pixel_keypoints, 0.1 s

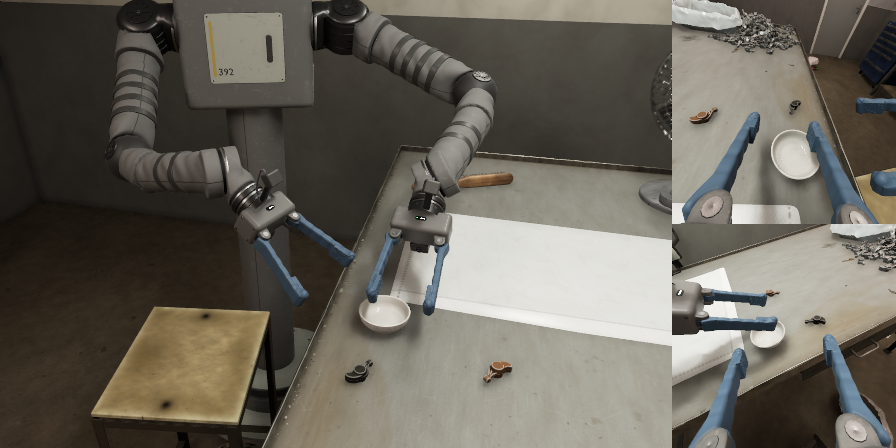R -20 85 904, 70 69 -16, -56 40 -72, 118. L 102 115 876, -31 79 -52, -94 -17 31, 75. Camera 1442, 0 -88 -48

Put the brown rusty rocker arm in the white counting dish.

R470512501542560500496620500 L610525464570619468629635475
